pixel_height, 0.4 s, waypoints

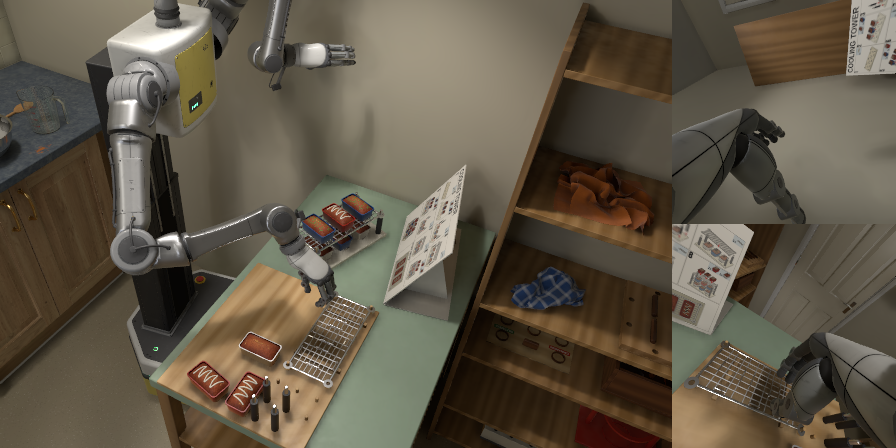R 20 1078 956, 0 100 1, 84 0 -54, 32, tips 15 27 134, 25 75 135, 6 75 135, -11 76 131. L 42 730 1573, 53 37 76, -84 36 42, 104, tips 9 10 133, 25 -112 135, 6 -113 135, -11 -113 131. Camera 1245, 4 66 75, 100 -7 0

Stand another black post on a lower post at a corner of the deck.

R297336160499551501499t500500500i500500500m500500500r500500500 L333061515
